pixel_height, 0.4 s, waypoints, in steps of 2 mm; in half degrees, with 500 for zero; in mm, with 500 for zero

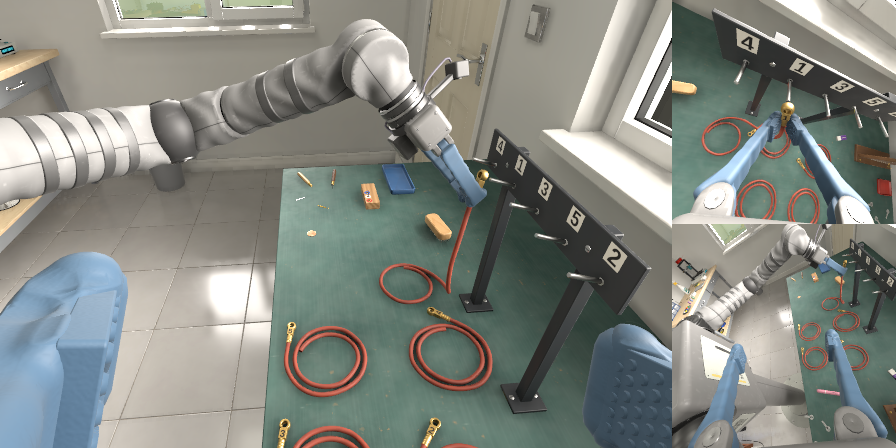R 15 80 49, -23 53 82, 95 28 9, 124. L 203 307 496, 65 76 -9, 16 -25 -95, 8. Camera 1373, -1 59 81, 100 1 0

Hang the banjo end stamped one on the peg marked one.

L480196529499500500492
